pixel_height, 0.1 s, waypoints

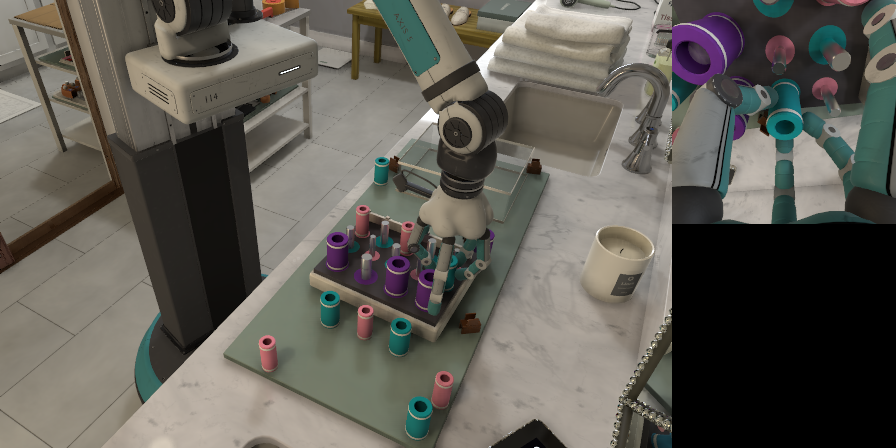R 176 576 617, 0 100 0, 100 0 -4, 30, tips 0 -22 145, 90 -29 144, 14 18 145, -13 19 146, -89 -29 145. Base. Camera 672, 0 62 78, 100 0 0

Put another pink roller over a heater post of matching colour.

R447260106500499500505t500498500i504499498m502502501r499501501l496499498 B501500500
